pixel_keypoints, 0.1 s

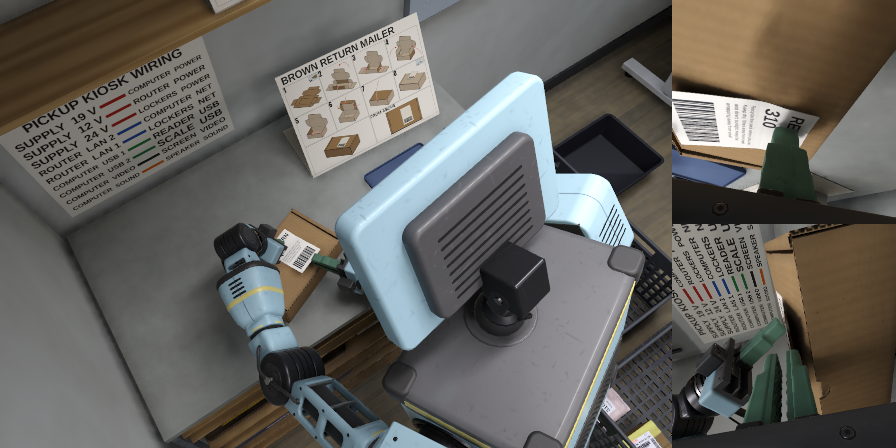R -42 87 1363, -87 -29 40, 21 54 82, 6. L -141 49 1399, 34 3 94, -82 -47 31, 0. Base. Camera 2134, -6 -47 -88

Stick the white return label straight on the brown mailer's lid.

R536559500489530498493540502 L419527498439525498445531498 B500500500
